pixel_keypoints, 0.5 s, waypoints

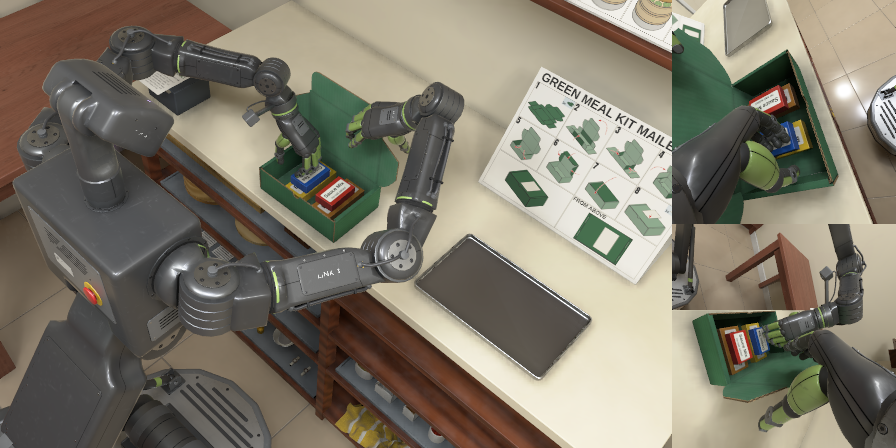R 90 -163 1493, 3 28 96, -99 -15 7, 96, tips 15 -10 124, 21 104 125, 4 104 125, -13 105 122, -28 103 103. L -103 -132 1629, -26 53 80, -84 -54 9, 34, tips 15 -22 124, 21 -71 125, 4 -72 125, -12 -72 122, -27 -74 109. Base. Camera 2084, 5 -65 -76

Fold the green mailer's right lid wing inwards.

R539360518565400516511387517t500501500i500501500m500499500r500500500l500500500 L466368505443407505465428505t500501500i500500500m500500500r500499500l500500500 B500500500
